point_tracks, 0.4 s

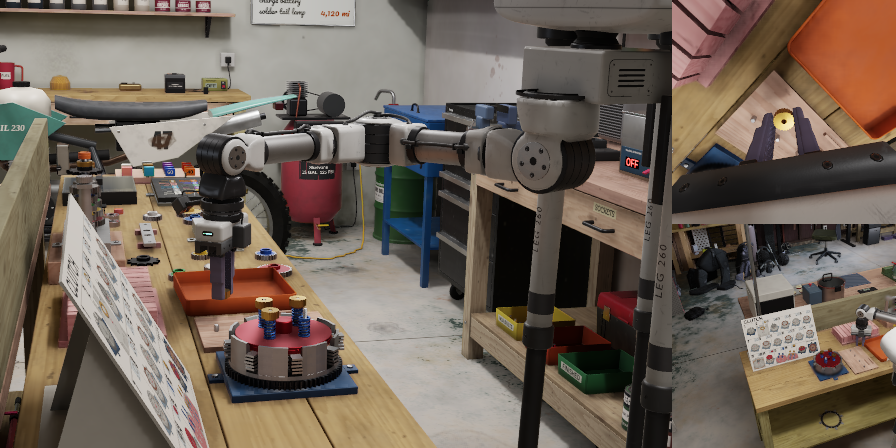R -187 108 1568, -3 98 22, 30 -20 93, 23. Base. Camera 511, 2 -98 -22
0: (221.4, 217.3, 1.542)
1: (216.0, 292.0, 1.548)
2: (226.7, 285.0, 1.589)
base: (0.000, 0.000, 0.000)

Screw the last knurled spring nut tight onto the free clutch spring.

0: (233.1, 197.7, 1.497)
1: (232.4, 273.0, 1.513)
2: (233.6, 269.6, 1.533)
